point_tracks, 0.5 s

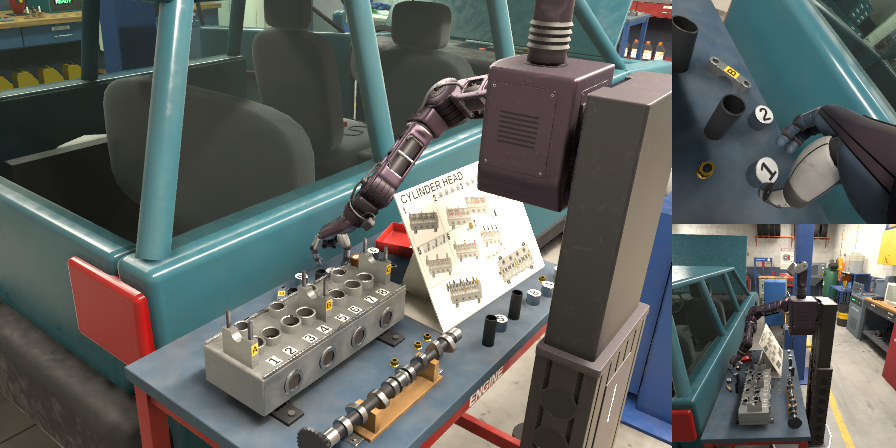R -10 86 1522, -2 91 41, -98 -9 16, 42, tips 13 12 104, 20 66 105, 5 67 105, -8 34 56, -18 33 50. Base. Camera 1559, 2 -91 -41
0: (331.6, 212.5, 1.473)
1: (344.0, 261.5, 1.517)
2: (317.6, 258.9, 1.527)
3: (0.013, 0.012, 0.104)
4: (0.020, 0.066, 0.105)
5: (0.005, 0.067, 0.105)
6: (-0.008, 0.034, 0.056)
7: (-0.018, 0.033, 0.050)
base: (0.000, 0.000, 0.000)

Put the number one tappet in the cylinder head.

0: (332.1, 221.4, 1.483)
1: (344.3, 269.9, 1.527)
2: (318.0, 267.1, 1.537)
6: (-0.009, 0.034, 0.055)
7: (-0.017, 0.033, 0.050)
